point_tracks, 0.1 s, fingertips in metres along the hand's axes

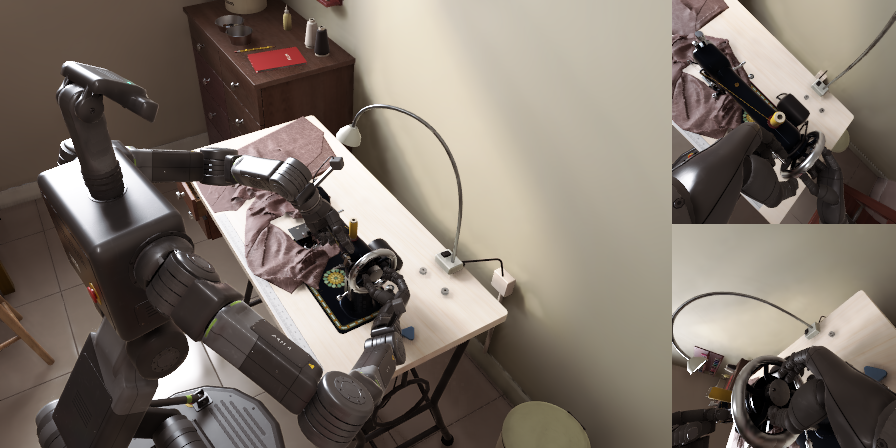R 97 125 1383, -49 -59 64, 84 -13 53, 43, tips 15 18 124, 24 76 125, 6 76 125, -10 40 66, -21 39 60. L 32 53 1345, 56 83 0, -6 4 -100, 18, tips 15 -24 124, 15 -70 125, 6 -44 74, -10 -40 66, -21 -39 60. Base. Camera 1967, 0 -74 -67
0: (404.8, 310.2, 1.306)
1: (365.2, 277.9, 1.366)
2: (386.7, 273.2, 1.400)
3 thumb: (0.015, 0.018, 0.124)
4 index: (0.024, 0.076, 0.125)
5 middle: (0.006, 0.076, 0.125)
6 ring: (-0.010, 0.040, 0.066)
7 little: (-0.021, 0.039, 0.060)
10: (319.6, 202.8, 1.345)
11: (348.5, 246.5, 1.326)
12: (349.2, 245.2, 1.364)
13 thumb: (0.015, -0.024, 0.124)
14 index: (0.015, -0.070, 0.125)
15 middle: (0.006, -0.044, 0.074)
16 ring: (-0.010, -0.040, 0.066)
17 little: (-0.021, -0.039, 0.060)
base: (0.000, 0.000, 0.000)

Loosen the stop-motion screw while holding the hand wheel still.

0: (404.9, 310.0, 1.306)
1: (365.2, 277.8, 1.366)
2: (386.8, 273.0, 1.399)
6 ring: (-0.010, 0.040, 0.067)
7 little: (-0.021, 0.040, 0.060)
10: (331.9, 205.5, 1.331)
11: (359.0, 251.4, 1.327)
12: (359.4, 247.6, 1.365)
13 thumb: (0.015, -0.023, 0.124)
17 little: (-0.021, -0.039, 0.059)
